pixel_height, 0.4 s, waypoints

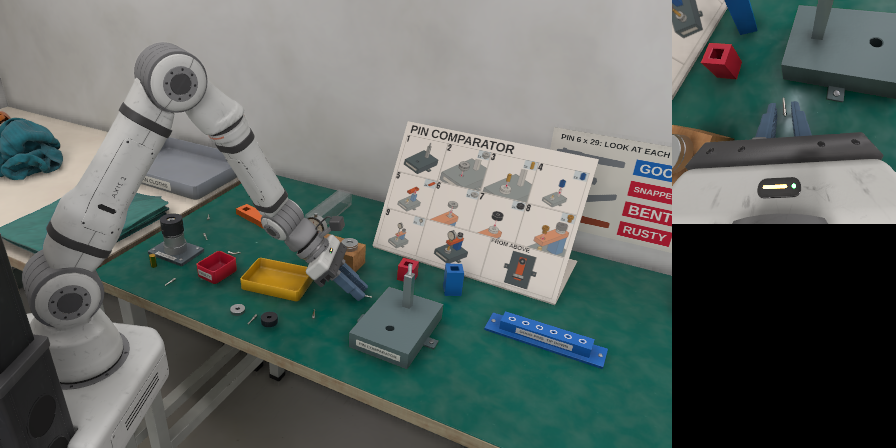R 50 731 1021, 71 68 -16, -23 0 -97, 20. Camera 746, 0 49 87, 100 0 0

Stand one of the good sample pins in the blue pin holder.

R359289014500500502480
